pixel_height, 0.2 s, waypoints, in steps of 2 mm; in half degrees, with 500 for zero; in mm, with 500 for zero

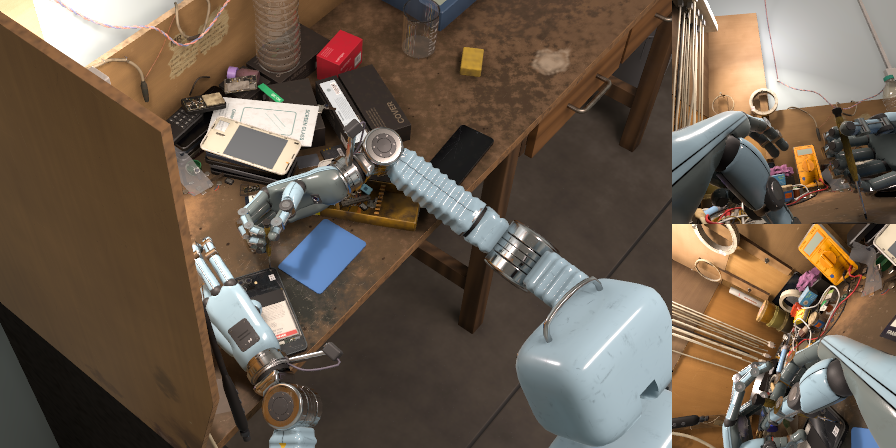R -105 1284 976, -14 -13 -98, -95 31 9, 4, tips 17 76 127, 24 94 124, 7 100 128, -11 108 123, -28 111 106. L -161 1323 919, -11 60 80, 60 68 -43, 108, tips 15 -30 126, 25 -155 128, 6 -155 127, -9 -63 72, -21 -61 62. Camera 2145, 0 79 61, 100 0 0

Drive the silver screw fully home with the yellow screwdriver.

R266232430500500500496t502507498i499492497m501500500r500500500l500499500 L229277410500500500500t499502500r500500500l501500500
